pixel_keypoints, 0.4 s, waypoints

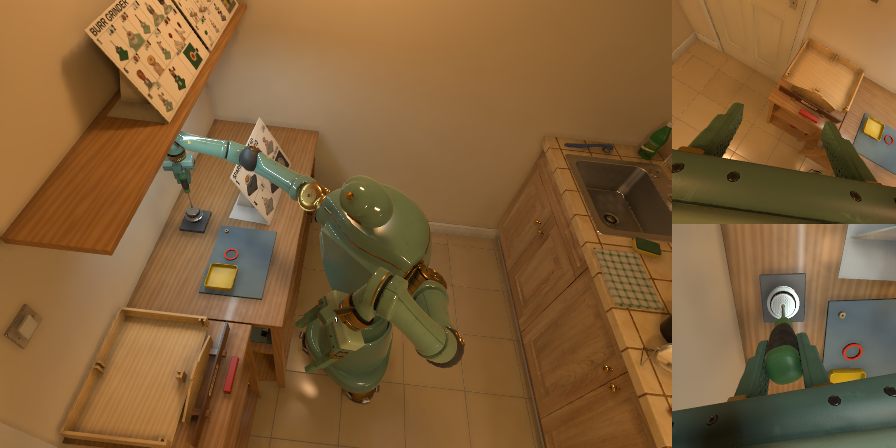R -607 -175 1594, -8 64 77, 99 -4 13, 29. L -58 243 805, -70 57 43, -25 -76 60, 85. Camera 2195, 7 -63 -77

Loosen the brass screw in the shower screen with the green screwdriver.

R341400500347432504350436495 L513636500
